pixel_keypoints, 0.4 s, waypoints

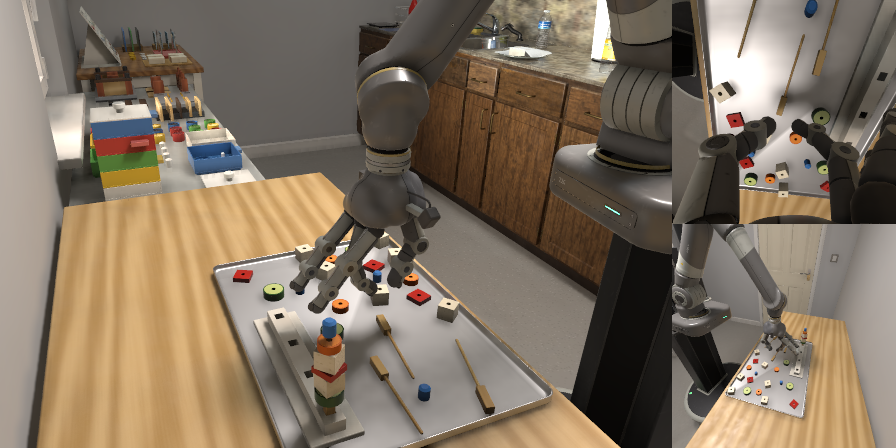R 70 81 804, 0 90 44, -88 21 -43, 20, tips 0 -23 176, 30 124 157, 0 21 178, -30 124 157. Base. Camera 519, 1 -90 -44

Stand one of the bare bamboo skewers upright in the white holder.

R555515513563617506538622517t500500500i500499500m500500500r500499500
